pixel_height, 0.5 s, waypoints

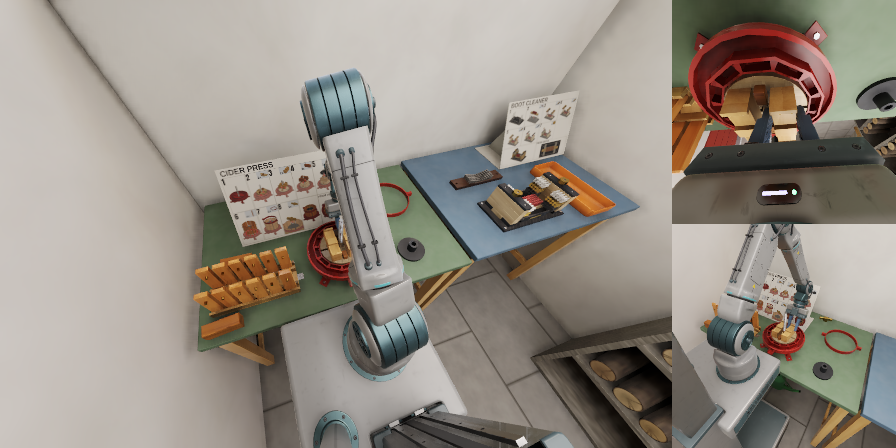R 35 651 465, 14 91 -39, 95 -1 31, 33. Base. Camera 764, 0 80 60, 100 0 0

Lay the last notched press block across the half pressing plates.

R345230108500500500467 B500500500
